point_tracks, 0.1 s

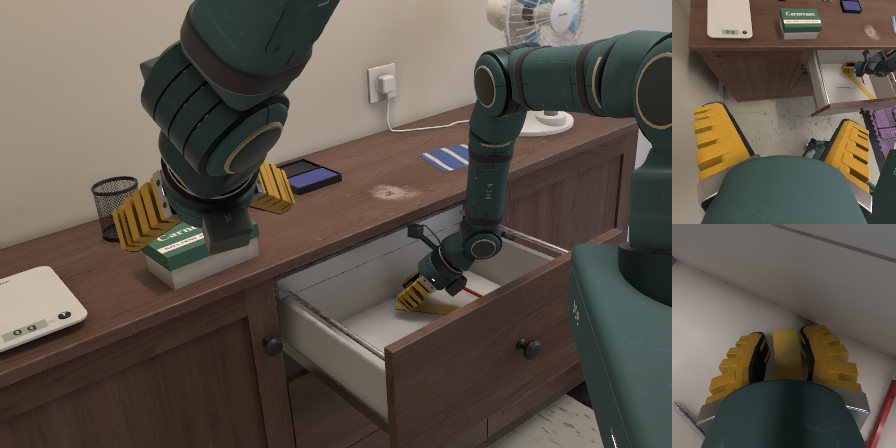R 143 136 1364, -61 59 52, 32 -42 85, 37. L -112 -7 600, -20 33 92, 92 -25 30, 87. Camera 734, -8 -91 -42
0: (450.5, 257.9, 1.301)
1: (404.3, 299.8, 1.340)
2: (411.0, 285.1, 1.388)
10: (210.6, 156.2, 0.489)
11: (264.0, 200.0, 0.615)
12: (143.1, 230.6, 0.584)

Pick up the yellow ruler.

0: (450.5, 259.3, 1.303)
1: (404.4, 300.8, 1.342)
2: (410.9, 286.7, 1.389)
10: (210.6, 156.2, 0.489)
11: (264.1, 200.0, 0.615)
12: (143.1, 230.7, 0.584)
